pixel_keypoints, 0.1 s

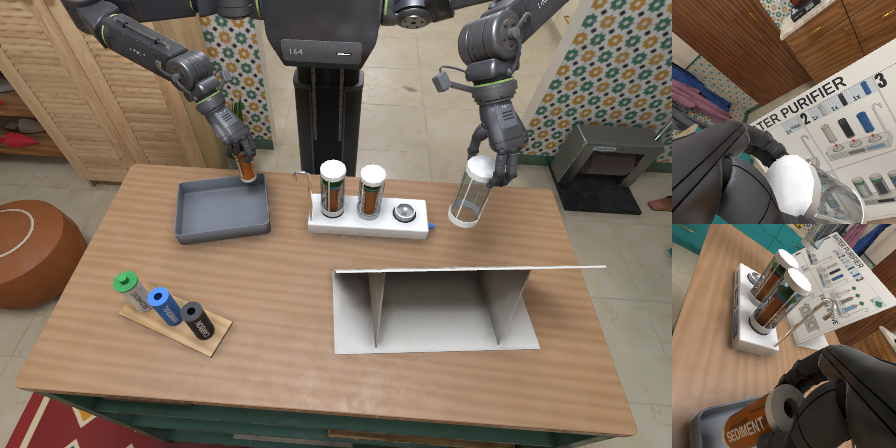R -219 -167 894, -2 60 80, 78 51 -36, 31, tips 12 16 104, 19 60 105, 4 59 105, -9 36 47, -18 35 43. L 253 -94 656, -2 59 80, -40 -74 54, 49, tips 13 -8 105, 20 -70 105, 5 -70 105, -8 -36 47, -18 -35 43. Base. Camera 775, 2 -59 -80

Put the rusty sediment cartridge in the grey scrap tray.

R396332504401389501412400507t503532489i498484496m500484494r500500500l501499501 L672331500635402494655433506t502467492i498517498m500517495r500500500l500500500 B500500500
